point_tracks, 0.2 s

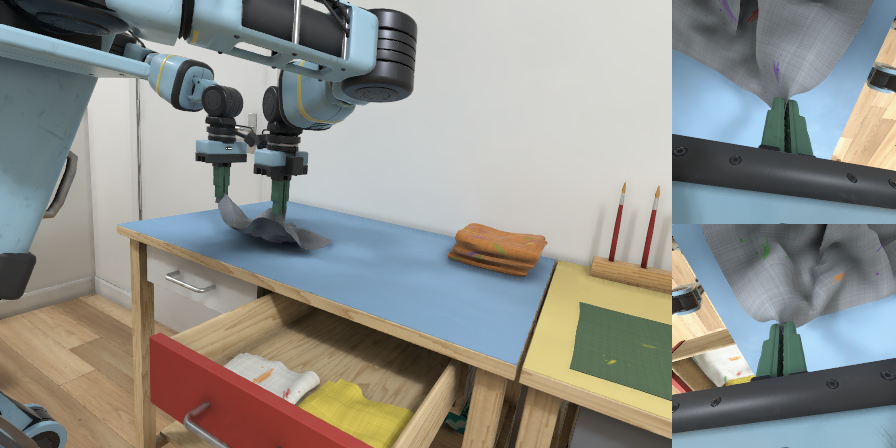R -118 -31 845, -9 97 24, 60 -14 79, 2. L -273 -75 962, -8 97 24, -60 14 -79, 3. Base. Camera 1058, 9 -97 -23
0: (281.7, 150.1, 0.817)
1: (274.6, 208.6, 0.837)
2: (282.1, 207.4, 0.854)
10: (221.2, 140.3, 0.934)
11: (216.4, 191.9, 0.953)
12: (224.3, 191.1, 0.971)
base: (0.000, 0.000, 0.000)

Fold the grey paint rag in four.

0: (282.0, 136.4, 0.810)
1: (275.3, 195.7, 0.830)
2: (282.3, 195.0, 0.846)
10: (221.0, 128.2, 0.938)
11: (215.2, 179.8, 0.956)
12: (224.2, 179.3, 0.975)
